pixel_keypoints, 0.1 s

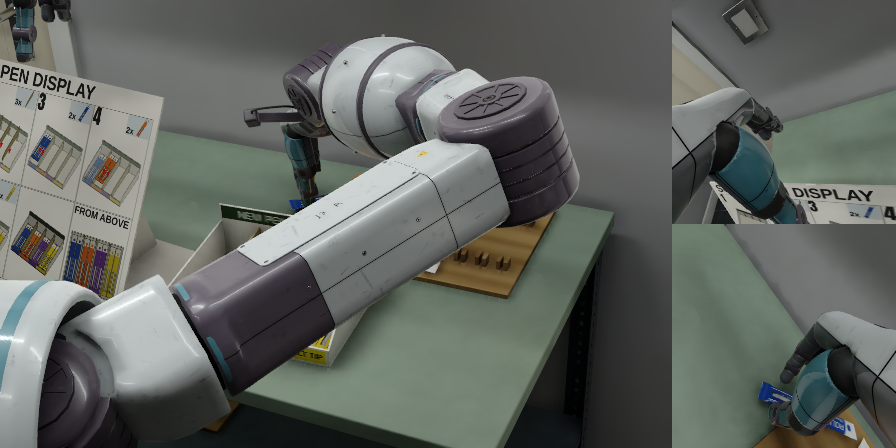R -45 -54 1670, 5 84 54, -17 -52 84, 15, tips 21 34 153, 23 83 155, 9 55 93. L -394 -261 1498, 5 85 52, -9 52 -85, 119, tips 22 14 152, 30 -130 154, 6 -130 154. Base. Camera 852, -5 -85 -52

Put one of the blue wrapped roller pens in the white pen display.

R458340499465456498461437500t500500500i500500500m500500500 L190108500 B500500500
